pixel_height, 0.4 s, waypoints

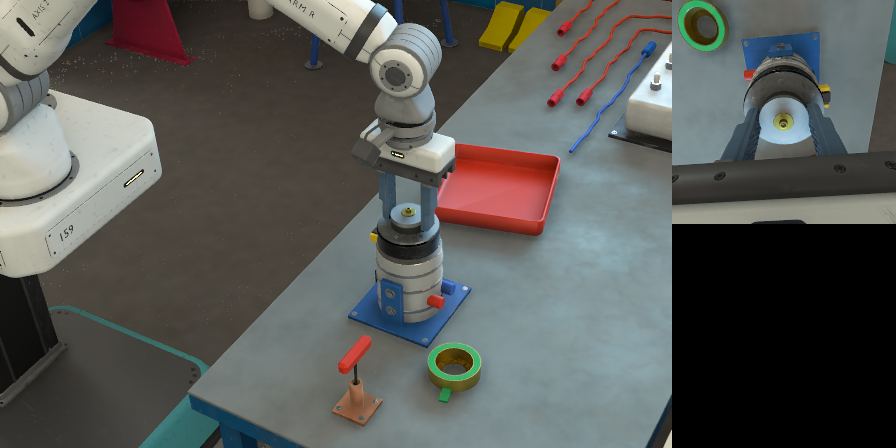R 44 812 1062, -1 100 -1, -85 0 53, 45. Camera 971, -4 61 79, 100 6 0

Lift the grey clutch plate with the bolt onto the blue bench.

R400189201500500500490
